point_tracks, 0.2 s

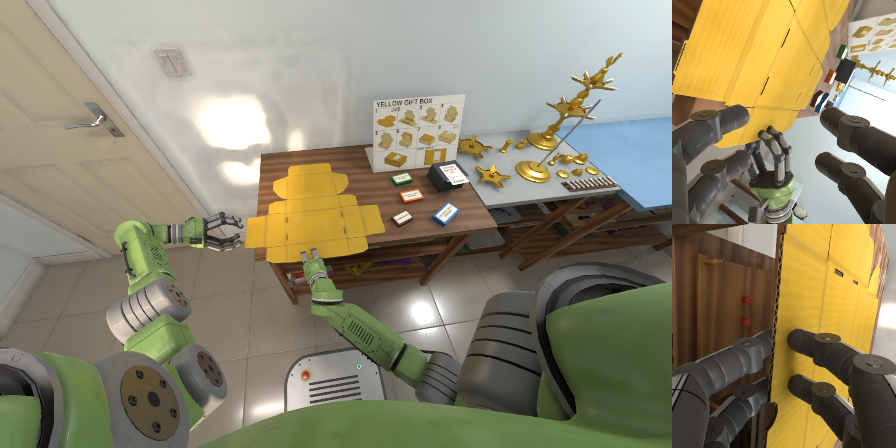R -96 119 810, -29 -33 90, -19 -90 -39, 4, tips 18 -10 148, 18 10 148, -18 10 147, -18 -10 147. L -332 25 753, 84 -2 54, 27 -85 -46, 48, tips 18 32 147, 18 -32 147, -18 -32 147, -18 32 147. Base. Head -8 55. Camera 1518, 0 -57 -82
0: (315.4, 273.7, 0.703)
1: (309.2, 258.8, 0.815)
2: (307.6, 253.1, 0.806)
3: (0.018, -0.010, 0.148)
4: (0.018, 0.010, 0.148)
5: (-0.018, 0.010, 0.147)
6: (-0.018, -0.010, 0.147)
10: (193.9, 232.2, 0.688)
11: (236.8, 222.0, 0.738)
12: (235.4, 238.8, 0.768)
13: (0.018, 0.032, 0.147)
14: (0.018, -0.032, 0.147)
15: (-0.018, -0.032, 0.147)
16: (-0.018, 0.032, 0.147)
base: (0.000, 0.000, 0.000)
head: (-0.141, 0.959)

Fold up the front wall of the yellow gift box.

0: (315.4, 273.7, 0.703)
1: (309.1, 258.3, 0.814)
2: (307.8, 253.6, 0.807)
3: (0.018, 0.001, 0.143)
4: (0.018, -0.006, 0.141)
5: (-0.018, -0.003, 0.141)
6: (-0.018, 0.003, 0.141)
10: (193.9, 232.1, 0.688)
11: (236.8, 221.9, 0.738)
12: (235.4, 238.8, 0.769)
